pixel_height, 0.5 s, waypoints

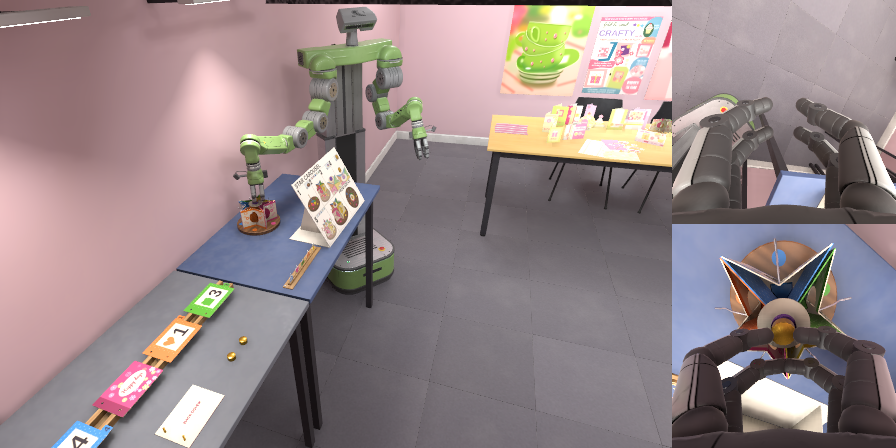R -377 828 1563, 0 100 0, -19 0 98, 18, tips 18 -17 131, 18 17 131, -18 6 130, -18 -6 130. L 412 815 1949, 18 94 -28, 1 -28 -96, 24, tips 19 20 147, 18 -20 146, -18 -20 146, -18 20 146. Base. Camera 952, -2 53 85, 100 4 0

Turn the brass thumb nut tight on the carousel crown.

R256201124501637500486t500512493i500482490m500485490r500515490 L422155138500500500501t500501499i500500500m500500500r500500499 B500500500
